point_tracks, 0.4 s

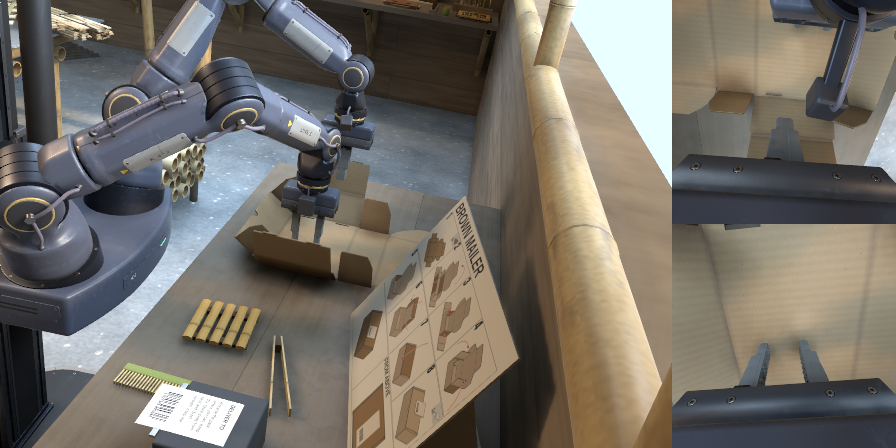R -64 32 1411, -13 88 45, 97 21 -12, 36. L 12 -111 1475, -13 88 45, -97 -21 13, 0. Base. Camera 691, 13 -88 -45
0: (311.4, 186.8, 1.356)
1: (291.9, 235.6, 1.414)
2: (317.5, 241.3, 1.407)
10: (348.1, 120.5, 1.422)
11: (336.0, 171.5, 1.477)
12: (344.8, 173.3, 1.474)
base: (0.000, 0.000, 0.000)

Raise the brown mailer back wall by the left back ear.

0: (310.5, 191.2, 1.360)
1: (290.9, 239.6, 1.418)
2: (316.5, 245.4, 1.411)
10: (394.6, 132.9, 1.413)
11: (380.8, 183.7, 1.468)
12: (389.8, 185.6, 1.465)
